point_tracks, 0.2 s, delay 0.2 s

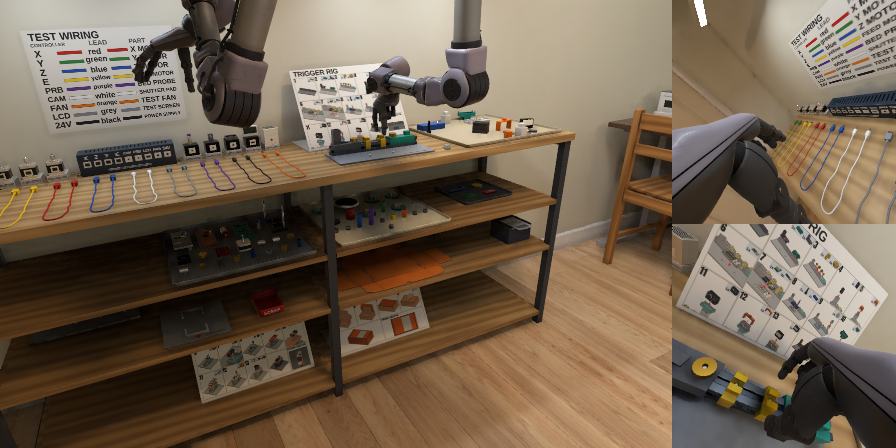R 154 -323 1525, 5 91 40, -19 -39 90, 32, tips 15 14 124, 23 78 125, 5 44 72, -11 41 63, -27 37 58. L -414 -348 1100, -21 91 35, 98 21 2, 96, tips 15 12 123, 26 -105 124, 5 -106 125, -16 -106 122, -40 -102 103. Base. Camera 1236, -5 -92 -39
0: (379.8, 91.9, 1.477)
1: (382.4, 129.8, 1.501)
2: (378.1, 126.8, 1.548)
3: (0.015, 0.014, 0.124)
4: (0.023, 0.078, 0.125)
5: (0.005, 0.044, 0.072)
6: (-0.011, 0.041, 0.063)
7: (-0.027, 0.037, 0.058)
10: (170.5, 29.4, 1.058)
11: (189.8, 86.6, 1.102)
12: (143.3, 76.2, 1.099)
13: (0.015, 0.012, 0.123)
14: (0.026, -0.105, 0.124)
15: (0.005, -0.106, 0.125)
16: (-0.016, -0.106, 0.122)
17: (-0.040, -0.102, 0.103)
base: (0.000, 0.000, 0.000)

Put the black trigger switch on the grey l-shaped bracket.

0: (380.1, 89.9, 1.476)
1: (382.6, 127.7, 1.504)
2: (378.6, 125.1, 1.545)
3: (0.015, 0.019, 0.124)
4: (0.023, 0.073, 0.125)
5: (0.005, 0.044, 0.074)
6: (-0.012, 0.040, 0.066)
10: (170.5, 29.4, 1.058)
11: (189.9, 86.6, 1.102)
12: (143.4, 76.2, 1.099)
